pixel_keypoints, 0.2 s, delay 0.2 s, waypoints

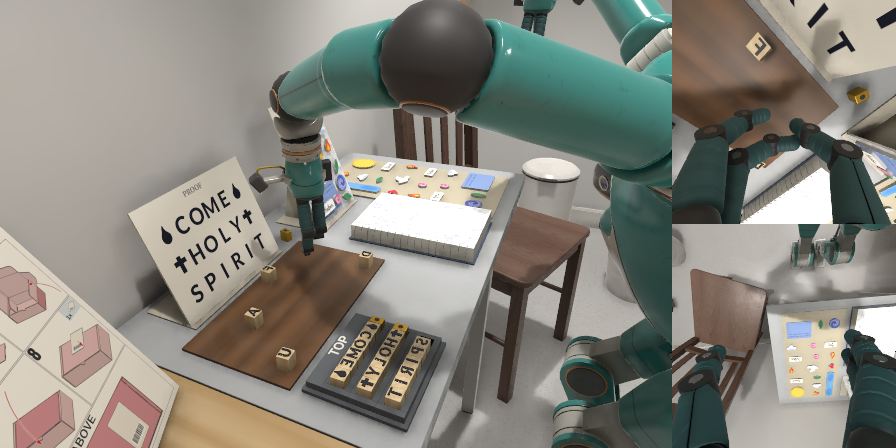R 391 -326 954, 4 88 47, -47 44 -77, 126, tips 0 -75 146, 12 74 147, -12 74 147. L -42 23 786, 5 85 52, -25 -49 83, 4, tips 0 15 146, 12 -23 147, -12 10 131. Base. Camera 1223, -4 -88 -47

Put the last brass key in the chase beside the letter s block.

R702157500698248500687266499 L456408584455496575463501589t500498500i500500500m500501499 B500500500
